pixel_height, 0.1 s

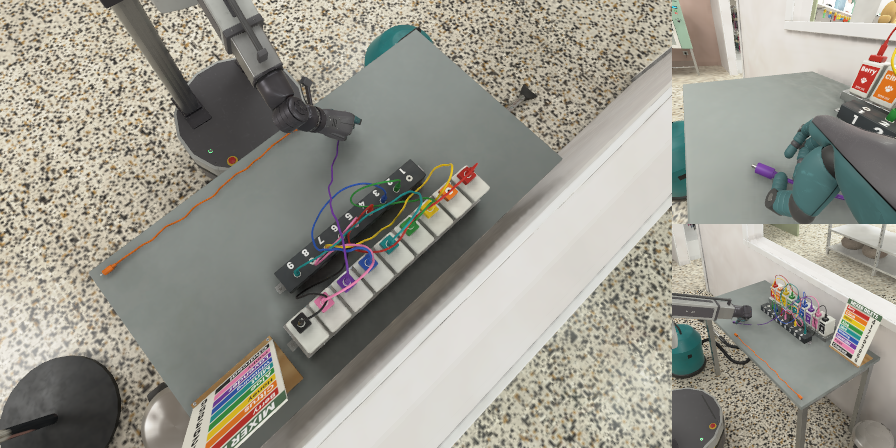R 40 923 580, 11 86 50, 98 0 -20, 7, tips 17 29 104, 18 67 105, 6 36 87, -9 31 78, -18 33 70. Base. Camera 948, 2 96 27, 100 -2 0

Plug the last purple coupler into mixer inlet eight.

R342117023500501500501t500499500i499500499m500500499r500500500l500500500 B500500500
